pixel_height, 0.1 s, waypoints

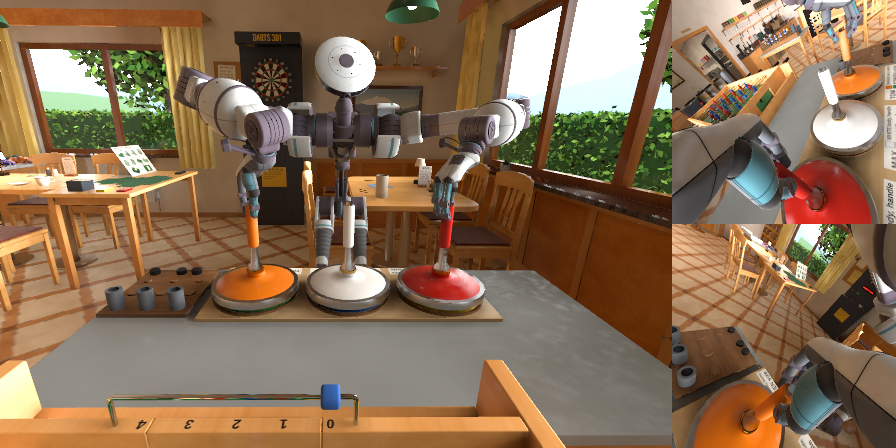R -237 228 876, 0 100 0, -50 0 87, 23, tips 21 37 153, 31 82 154, 5 78 154. L 316 231 889, 1 100 0, 65 0 76, 20, tips 25 -39 152, 30 -77 154, 5 -81 155. Base. Camera 505, 0 29 96, 100 -1 0

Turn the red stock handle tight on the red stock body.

R250209276500500500485t506512497i499492498m500499499 L445210273500499500486t493492497i500502500m501505498 B500500500
